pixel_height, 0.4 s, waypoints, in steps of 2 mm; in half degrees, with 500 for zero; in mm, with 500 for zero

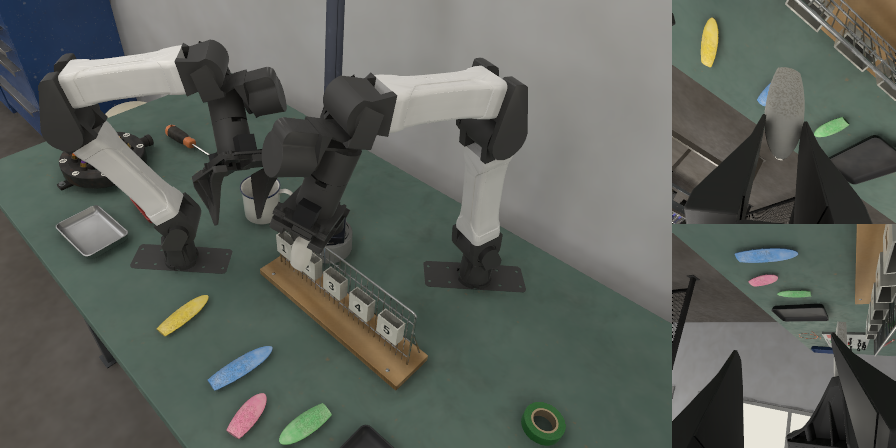R -158 577 645, 21 69 -69, 82 26 51, 75. L -38 565 576, -34 93 -11, 88 27 -39, 30. Camera 1633, 1 68 73, 100 -1 0

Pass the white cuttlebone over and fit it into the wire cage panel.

R236214528 L331233533471539481499
